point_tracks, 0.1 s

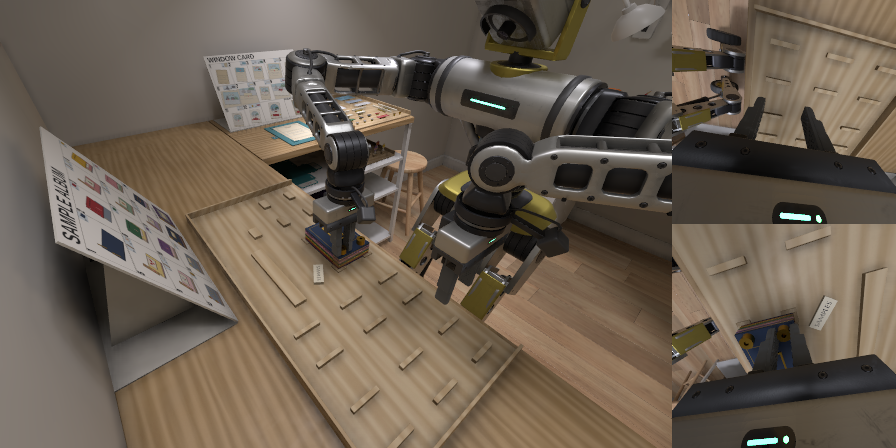R 13 47 636, -2 80 59, -80 34 -49, 18. L 184 95 478, -2 80 59, -79 35 -51, 50. Base. Camera 472, 2 -80 -59
0: (343.4, 195.7, 0.565)
1: (348.3, 242.2, 0.646)
2: (333.8, 249.1, 0.627)
10: (477.2, 222.0, 0.407)
11: (440.3, 295.3, 0.460)
12: (467.3, 274.7, 0.496)
base: (0.000, 0.000, 0.000)

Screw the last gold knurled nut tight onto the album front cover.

0: (343.4, 195.7, 0.565)
1: (351.0, 240.8, 0.649)
2: (330.9, 250.6, 0.623)
10: (477.2, 222.0, 0.406)
11: (440.3, 295.3, 0.460)
12: (467.3, 274.7, 0.495)
